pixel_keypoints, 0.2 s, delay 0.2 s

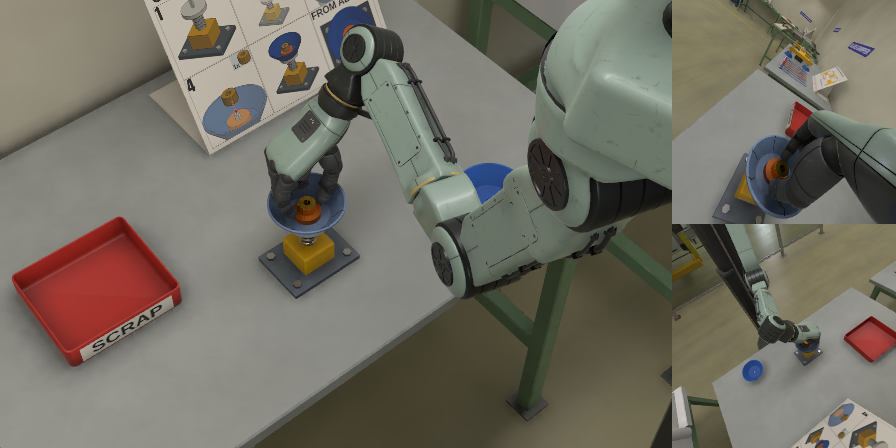R -45 -34 1688, 1 62 78, -87 40 -31, 19, tips 19 29 149, 20 83 150, 8 52 85, -13 49 78. Base. Camera 1442, -1 -62 -78

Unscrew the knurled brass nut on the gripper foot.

R467385500481468495458464504t500500500i500500500m500500504r500499502
